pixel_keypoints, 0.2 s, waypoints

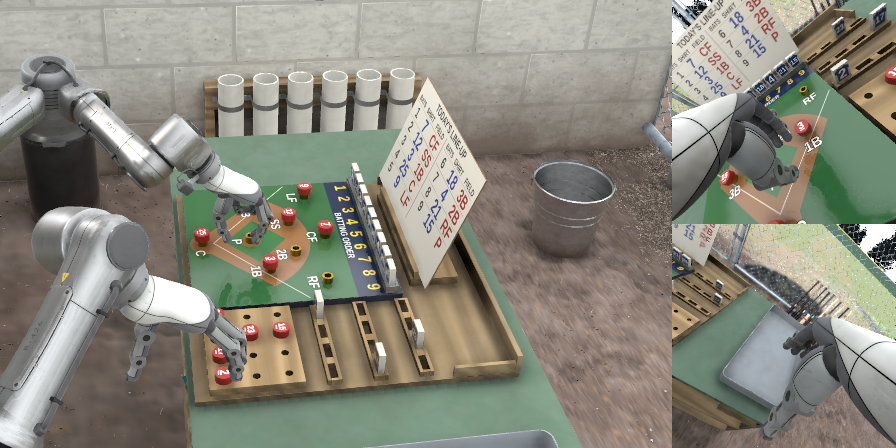R -189 172 1222, -5 82 57, 98 -6 18, 104, tips 9 -10 133, 25 112 135, 7 113 135, -11 113 131. L -179 22 1870, -4 82 57, -98 7 -18, 35, tips 14 -25 134, 25 -76 136, 7 -76 135, -11 -44 71. Base. Camera 2039, 5 -82 -57

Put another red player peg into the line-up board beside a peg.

R344592500297712500397699500 L400462475384545475417542476t500500500i500500500m500500500r500500500 B500500500
